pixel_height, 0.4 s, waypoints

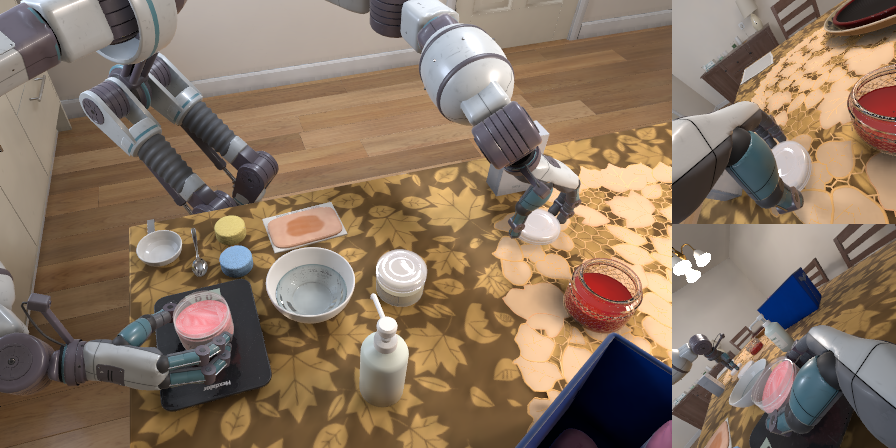R -220 701 473, 65 26 71, 74 -1 -67, 77, tips 21 8 153, 29 104 155, 5 105 155. L 377 721 721, 1 100 1, -91 1 -41, 83, tips 22 -5 153, 30 -109 155, 6 -109 155. Camera 768, -1 71 71, 100 1 0

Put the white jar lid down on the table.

R201328061500500500485t504542494i500474497m501484497 L537222042500500500484t501479499i500513500m500506499
